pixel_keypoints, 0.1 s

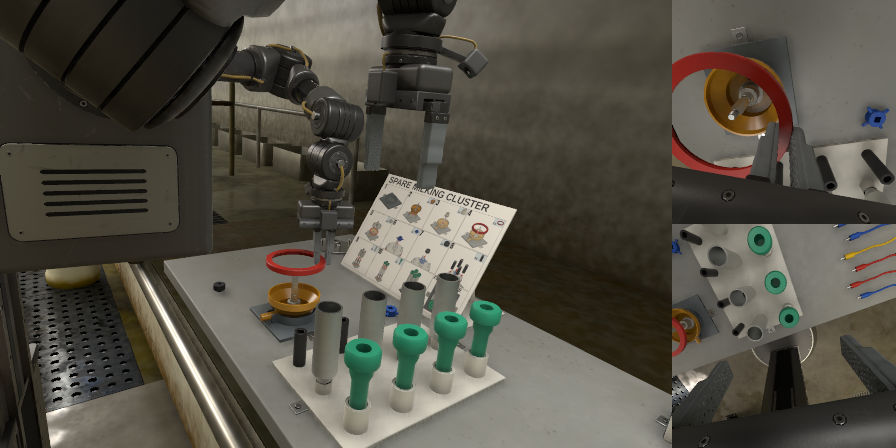R 77 -70 534, -7 96 29, 44 29 -85, 110. L -29 72 899, -8 96 28, 98 2 21, 12. Base. Camera 460, 7 -96 -29

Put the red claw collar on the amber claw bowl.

R571266500 L488491510489570509480571512 B500500500
